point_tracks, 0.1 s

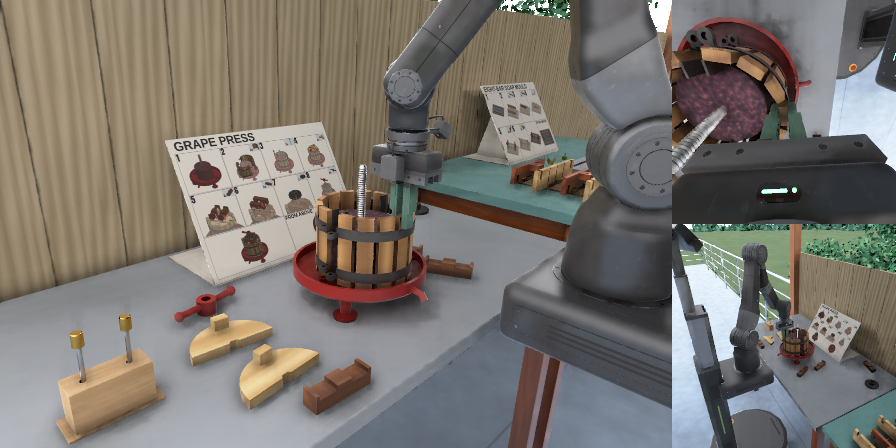R 112 -7 821, -1 94 34, 70 25 -67, 11. Base. Camera 440, 2 -94 -34
0: (405.7, 148.2, 0.780)
1: (394.1, 216.6, 0.831)
2: (408.4, 221.0, 0.811)
base: (0.000, 0.000, 0.000)

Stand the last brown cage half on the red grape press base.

0: (402.7, 147.9, 0.784)
1: (393.6, 216.6, 0.832)
2: (402.9, 219.6, 0.818)
